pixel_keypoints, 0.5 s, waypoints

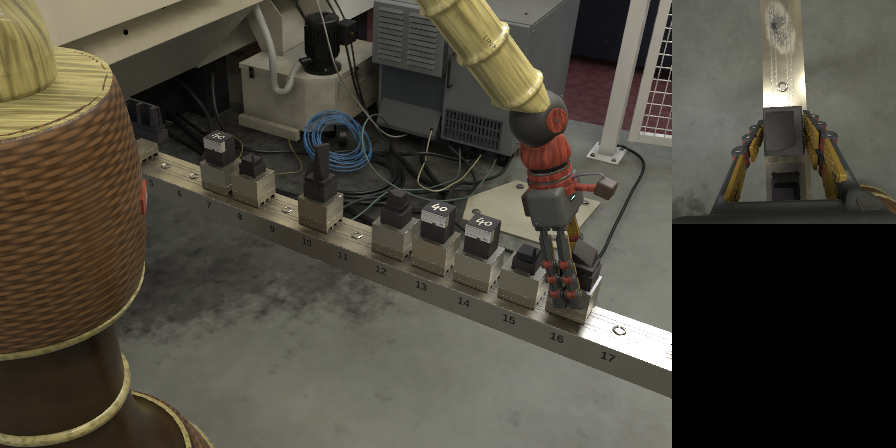R 371 95 1179, 30 89 35, -55 46 -69, 55. Base. Camera 1378, 0 -84 -55

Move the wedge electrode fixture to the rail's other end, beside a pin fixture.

R721492503741578499728609506 B500501499
